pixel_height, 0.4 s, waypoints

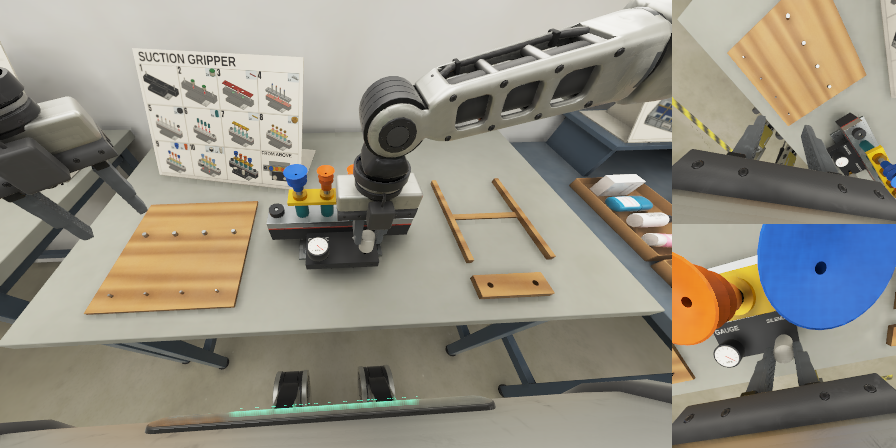R 56 323 225, 0 100 0, 100 0 5, 25. L -286 217 183, 0 100 0, 73 0 68, 51. Base. Head -3 52. Camera 421, 0 79 61, 100 0 0

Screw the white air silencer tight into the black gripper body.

R367236094500501500492 L108214204500500500500 B500500500 E500500
